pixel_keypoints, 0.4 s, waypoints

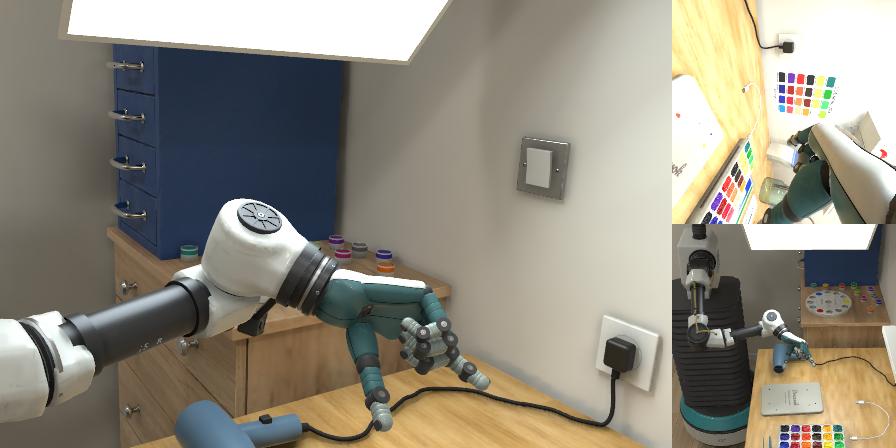R 88 157 591, 46 74 -49, 83 -16 54, 72, tips 15 -12 123, 15 106 124, 6 44 75, -10 40 66, -21 39 60. Base. Camera 377, 5 -97 -23

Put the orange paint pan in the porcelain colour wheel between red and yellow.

R530594514555768514630724513t500500500i500500500m500500500r500500500l500500500 B532588584
